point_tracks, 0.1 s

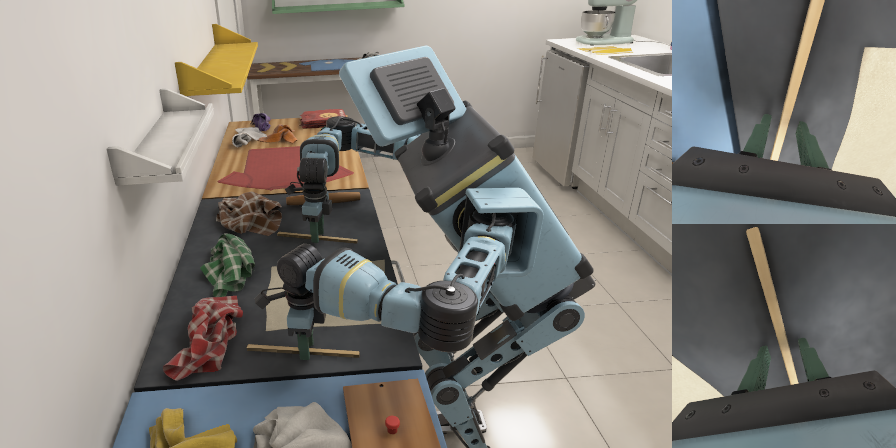R -55 31 1632, 4 87 49, 27 -48 84, 40. L -64 267 1185, 4 89 46, 13 -46 88, 36. Base. Camera 1600, -4 -88 -46
0: (314.4, 197.4, 1.574)
1: (313.5, 238.4, 1.607)
2: (319.6, 228.5, 1.657)
10: (302.0, 300.8, 1.130)
11: (307.9, 337.7, 1.210)
12: (303.2, 354.8, 1.161)
base: (0.000, 0.000, 0.000)

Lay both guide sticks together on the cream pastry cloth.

0: (314.5, 198.4, 1.576)
1: (313.6, 239.3, 1.609)
2: (319.7, 229.3, 1.659)
10: (302.1, 301.9, 1.131)
11: (308.0, 338.7, 1.211)
12: (303.3, 355.8, 1.162)
